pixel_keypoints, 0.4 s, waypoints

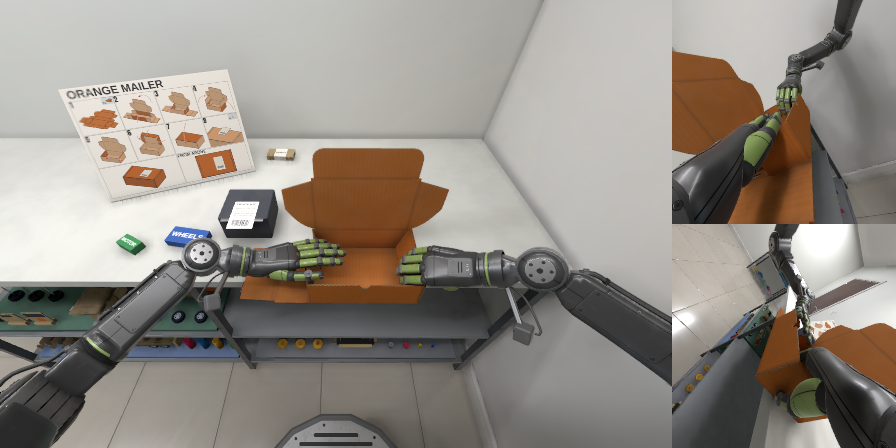R 178 122 587, -23 29 93, -97 -19 -18, 22, tips 15 44 123, 21 81 125, 4 81 125, -12 81 121, -28 80 110. L -62 134 602, 54 59 60, -83 52 23, 28, tips 51 -105 74, 27 -143 97, 4 -153 102, -17 -145 97, -40 -123 85. Base. Head 0 47. Camera 1337, 0 -68 -73

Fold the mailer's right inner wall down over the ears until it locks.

R606552517581585494573583503t505538479i499480497m500490498r500491500l500498500 L437552515462604510482587511t500501501i500500500m500501500r499500501l500509509 B500500499
